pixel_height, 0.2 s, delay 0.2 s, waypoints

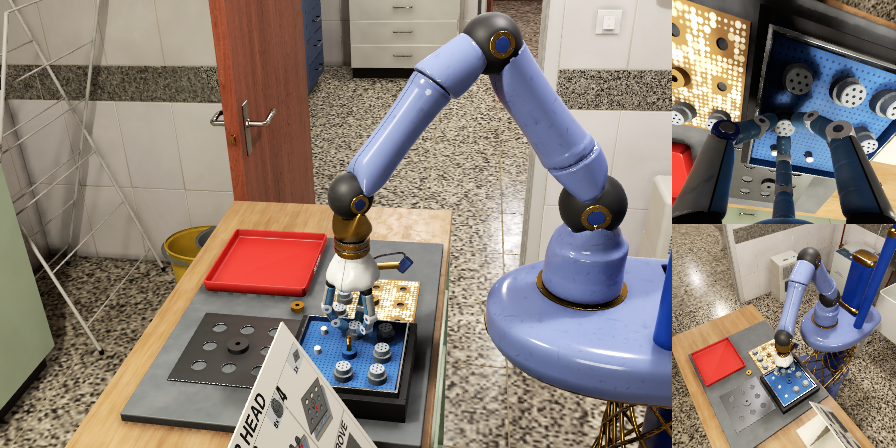R -2 757 1020, 0 100 0, -44 0 -90, 19, tips 0 -17 146, 15 9 146, -16 9 146. Base. Camera 841, -2 48 88, 100 5 0

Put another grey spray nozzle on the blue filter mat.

R354317095500500501505t500498500i503502499m497502499 B500500500
